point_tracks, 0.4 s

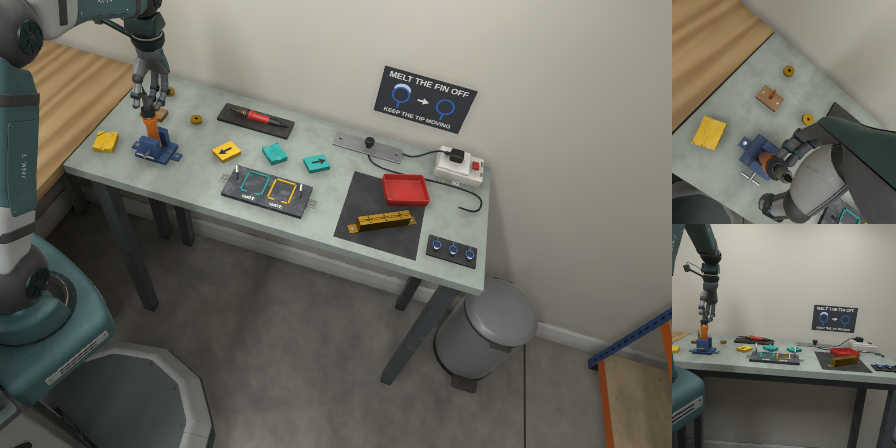R -426 -270 1017, -32 91 27, 19 -21 96, 47, tips 15 19 124, 24 81 126, 6 82 125. Base. Camera 860, 14 -60 -79
0: (155.5, 47.4, 0.985)
1: (134.5, 101.2, 0.984)
2: (152.5, 102.4, 1.049)
3: (0.015, 0.019, 0.124)
4: (0.024, 0.081, 0.126)
5: (0.006, 0.082, 0.125)
base: (0.000, 0.000, 0.000)

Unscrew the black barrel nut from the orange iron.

0: (125.8, 45.8, 0.974)
1: (149.0, 102.0, 0.991)
2: (144.0, 102.3, 1.044)
4: (0.024, 0.077, 0.125)
5: (0.006, 0.080, 0.125)
